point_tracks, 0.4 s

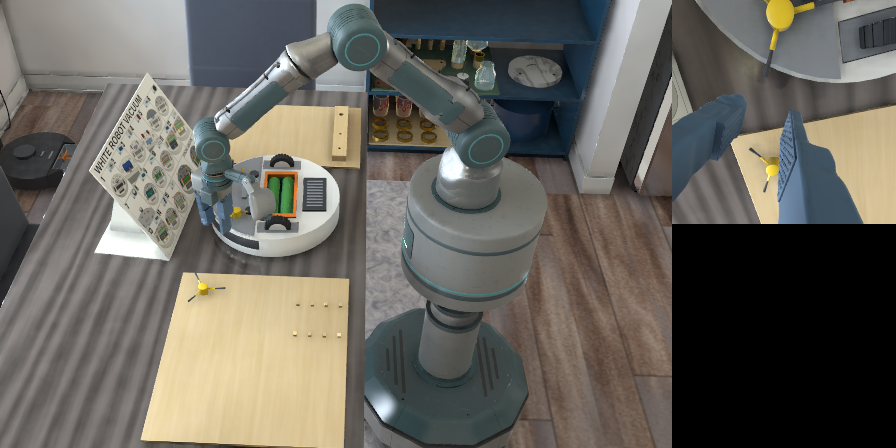R -264 4 1815, 1 74 67, 86 34 -38, 34. Base. Camera 2103, 2 -74 -67
0: (217.2, 185.3, 1.734)
1: (213.6, 220.9, 1.825)
2: (232.1, 228.6, 1.805)
base: (0.000, 0.000, 0.000)

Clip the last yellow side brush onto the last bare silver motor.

0: (199.2, 230.6, 1.684)
1: (196.0, 264.7, 1.775)
2: (214.7, 273.5, 1.754)
